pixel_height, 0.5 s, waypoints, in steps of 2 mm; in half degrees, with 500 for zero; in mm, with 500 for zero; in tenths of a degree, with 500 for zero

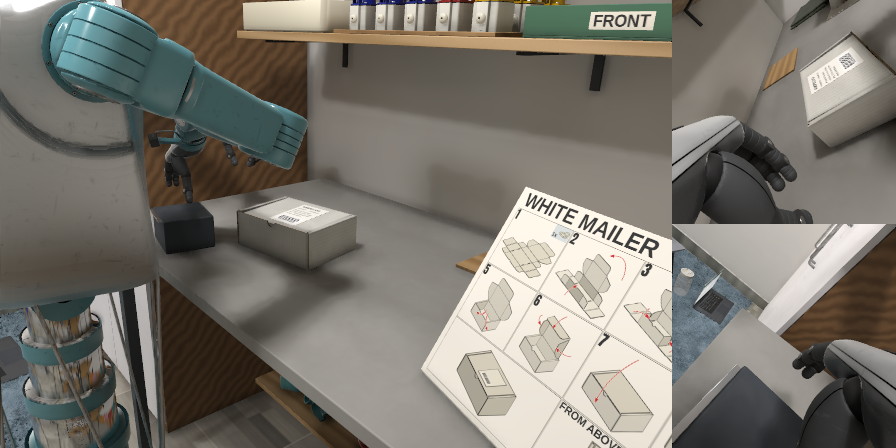R -343 353 1192, 0 100 0, -50 0 87, 96, tips 15 -28 113, 21 121 114, 4 121 115. L -233 321 1384, 8 100 -1, -94 8 32, 30, tips 15 -24 124, 22 -69 126, 5 -70 126. Base. Camera 1269, 1 33 94, 100 -2 0

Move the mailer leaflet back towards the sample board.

R199188469493511495500t500507505i500489508m500488508 L242160474500500500501t500500500i500499500m499499500
